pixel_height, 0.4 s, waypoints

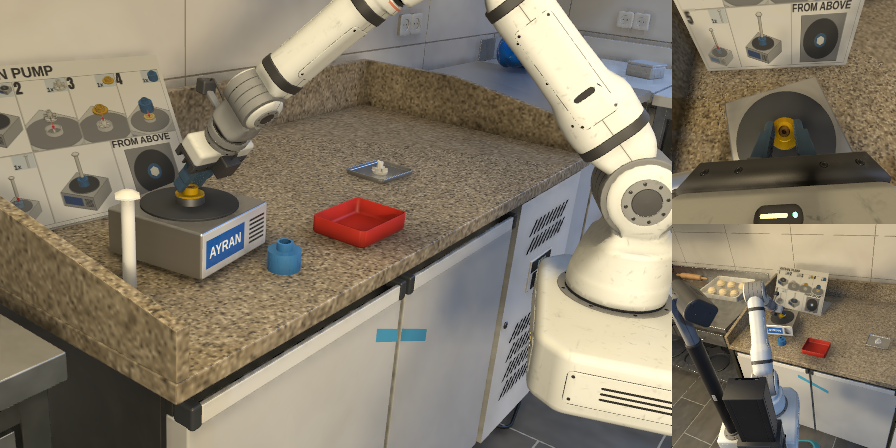R -213 409 1192, -50 75 43, 65 0 76, 26. Camera 535, 3 36 93, 100 -7 0

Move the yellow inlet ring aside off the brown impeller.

R189169146500500500474
